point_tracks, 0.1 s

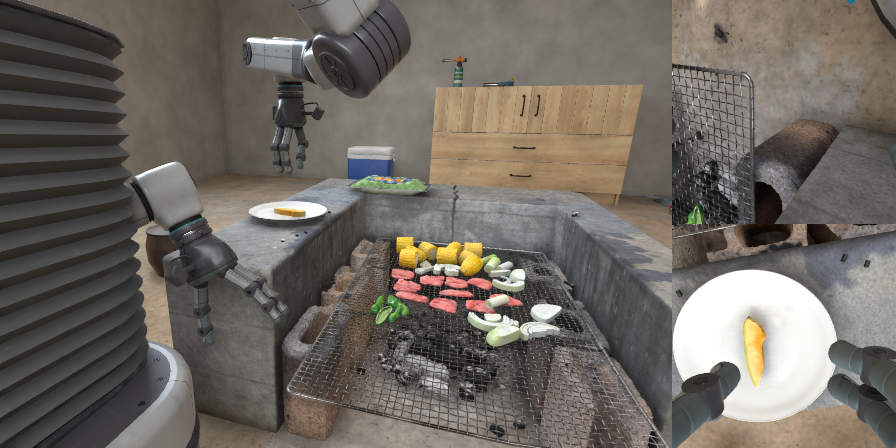R -102 -141 909, 0 96 27, -39 25 -88, 54, tips 0 -36 146, 12 35 147, -12 35 147. L -149 158 606, 45 89 10, -84 39 38, 126, tips 0 76 146, 12 -74 147, -12 -74 147. Camera 593, 1 -96 -27
0: (290.1, 110.6, 0.876)
1: (299.1, 161.8, 0.942)
2: (283.7, 165.3, 0.876)
3: (0.000, -0.036, 0.146)
4: (0.012, 0.035, 0.147)
5: (-0.012, 0.035, 0.147)
10: (203.5, 256.6, 0.595)
11: (207.4, 336.1, 0.634)
12: (276.6, 309.4, 0.579)
13: (0.000, 0.076, 0.146)
14: (0.012, -0.074, 0.147)
15: (-0.012, -0.074, 0.147)

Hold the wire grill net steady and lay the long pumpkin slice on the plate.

done
